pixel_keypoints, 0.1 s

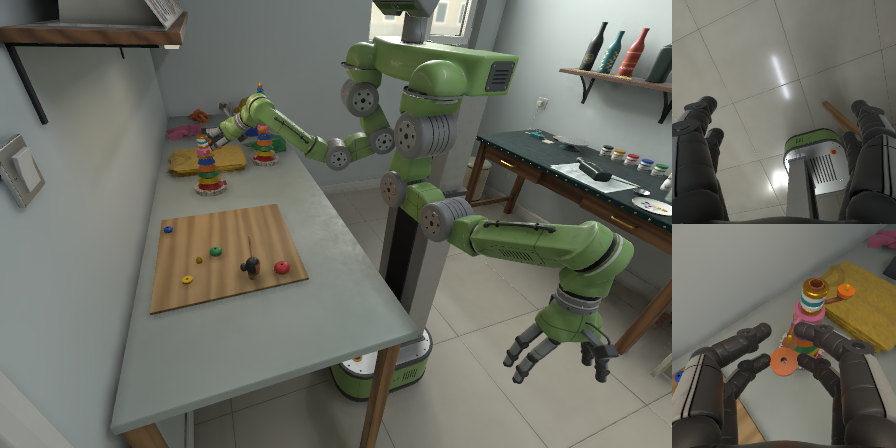R -447 -305 1174, -80 29 53, 34 -51 79, 21, tips 18 -19 146, 18 17 145, -18 21 146, -18 -22 147. L 410 271 598, 4 91 41, -100 3 3, 126, tips 18 74 147, 18 -74 147, -18 -74 147, -18 74 147. Base. Camera 664, 4 -83 -56

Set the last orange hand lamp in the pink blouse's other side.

R400350504378373507383370500t500500500i500501500m500495499r500505499 L732638500676714500755712500 B500500500
